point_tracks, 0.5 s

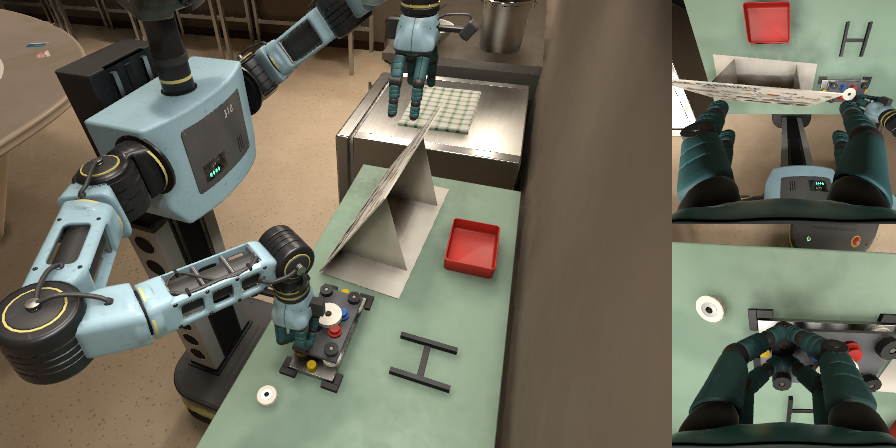R -65 208 775, 5 74 67, 32 -65 70, 0, tips 19 -4 130, 19 7 132, -19 4 131, -19 -7 131. L 135 -229 739, 5 74 67, -37 63 -68, 112, tips 19 66 131, 19 -66 131, -19 -66 131, -19 66 131. Base. Camera 729, -5 -74 -67
0: (292.3, 295.1, 0.695)
1: (297.9, 340.5, 0.768)
2: (302.0, 331.5, 0.782)
3: (0.019, -0.004, 0.130)
4: (0.019, 0.007, 0.132)
5: (-0.019, 0.004, 0.131)
6: (-0.019, -0.007, 0.131)
10: (417.9, 20.2, 0.659)
11: (402.4, 109.7, 0.694)
12: (420.5, 78.0, 0.784)
13: (0.019, 0.066, 0.131)
14: (0.019, -0.066, 0.131)
15: (-0.019, -0.066, 0.131)
16: (-0.019, 0.066, 0.131)
base: (0.000, 0.000, 0.000)

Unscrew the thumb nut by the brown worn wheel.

0: (292.5, 294.7, 0.695)
1: (304.6, 337.9, 0.771)
2: (295.3, 333.8, 0.778)
3: (0.019, 0.008, 0.124)
4: (0.019, -0.015, 0.120)
5: (-0.019, -0.014, 0.120)
6: (-0.019, 0.012, 0.120)
10: (417.8, 20.3, 0.659)
11: (402.4, 109.7, 0.694)
12: (420.5, 78.0, 0.784)
